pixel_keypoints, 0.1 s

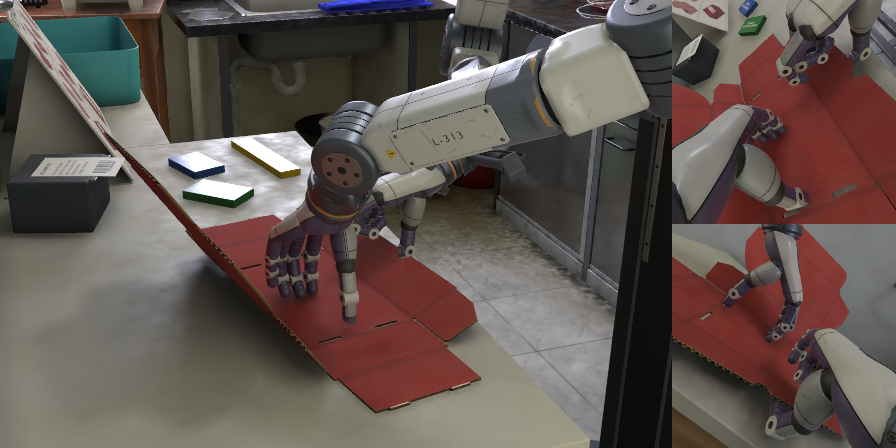R 41 40 1208, -36 92 18, -80 -20 -56, 31, tips 16 15 107, 16 79 108, 6 43 74, -10 40 66, -21 39 59. L -11 83 1104, 6 95 31, 51 24 -83, 79, tips 15 2 125, 21 -93 125, 5 -92 125, -13 -96 121, -28 -97 106. Base. Camera 1311, 0 -92 -39

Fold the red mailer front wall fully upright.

R571398499538536489511517491t500500500i499499500m500500500r500500499l500500500 L483473505515644500470606504t500500500i500496500m499494501r500500500l500500500 B500500500
